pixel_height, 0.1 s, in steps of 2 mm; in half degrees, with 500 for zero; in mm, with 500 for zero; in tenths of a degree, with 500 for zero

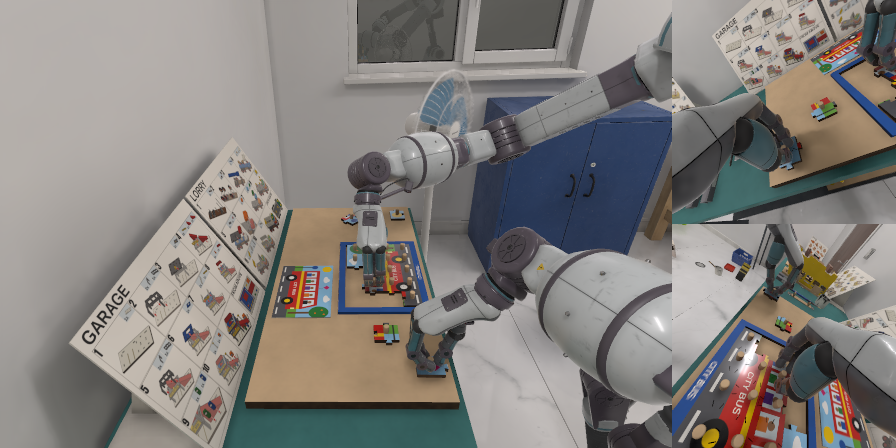R 74 600 793, 1 100 -5, -14 -5 -99, 18, tips 22 39 153, 34 77 155, 9 78 154. L 159 588 525, -3 100 0, 100 3 9, 0, tips 22 -48 153, 34 -70 154, 9 -67 154. Base. Camera 1451, -2 50 87, 100 3 0

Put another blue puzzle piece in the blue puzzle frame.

R374268433501502500501t500500500i500500500m500500500 L429342443499507500500t500495498i499503499m500502499 B500500500
